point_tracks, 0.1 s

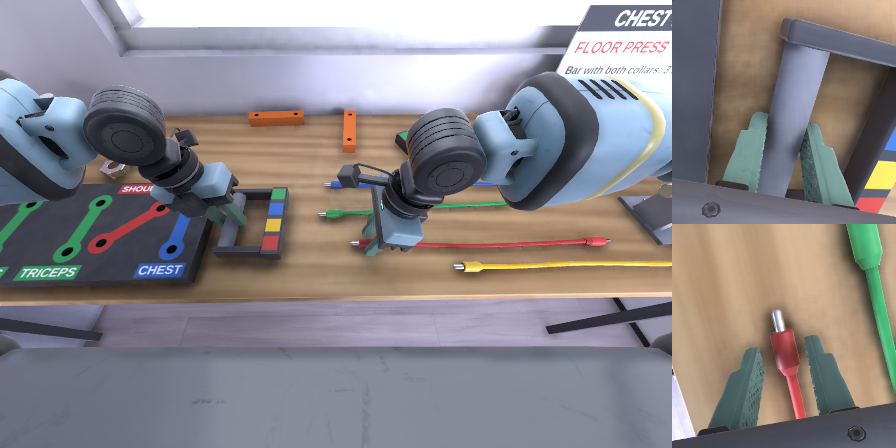R 63 30 417, -26 51 82, -1 -85 53, 32. L -204 -8 440, 20 52 83, 98 -11 -16, 26. Base. Head 0 57. Camera 391, 0 -54 -84
0: (400.9, 200.9, 0.318)
1: (370.2, 252.2, 0.403)
2: (367.7, 227.2, 0.431)
10: (184.8, 176.9, 0.340)
11: (241.6, 217.8, 0.436)
12: (220.4, 220.5, 0.444)
base: (0.000, 0.000, 0.000)
head: (-0.001, 1.000)

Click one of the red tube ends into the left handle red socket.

0: (400.5, 202.0, 0.320)
1: (370.0, 252.8, 0.405)
2: (367.5, 227.9, 0.433)
10: (184.3, 176.6, 0.340)
11: (235.5, 218.4, 0.437)
12: (226.1, 219.6, 0.441)
head: (-0.003, 0.999)
